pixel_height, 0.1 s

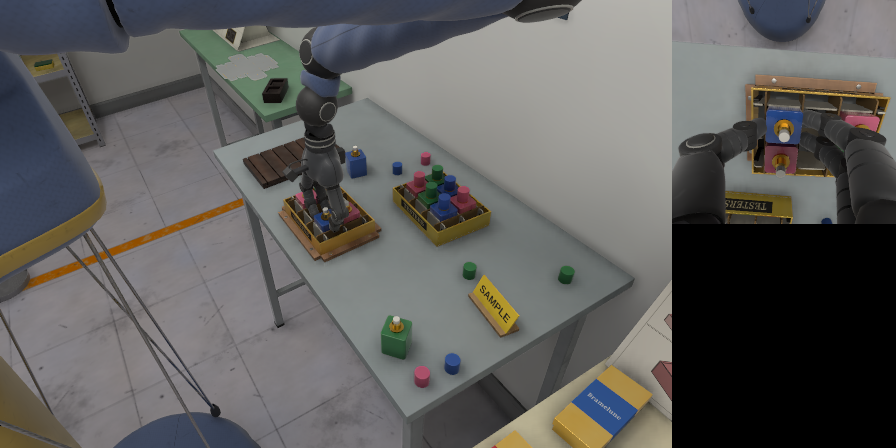R -77 680 831, -2 100 1, -49 -2 87, 40, tips 0 -32 177, 15 31 178, -15 30 178. Base. Camera 748, -5 65 76, 100 8 0

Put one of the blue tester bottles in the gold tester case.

R326215067500500500485t500515496i500490497m500487496 B500500500
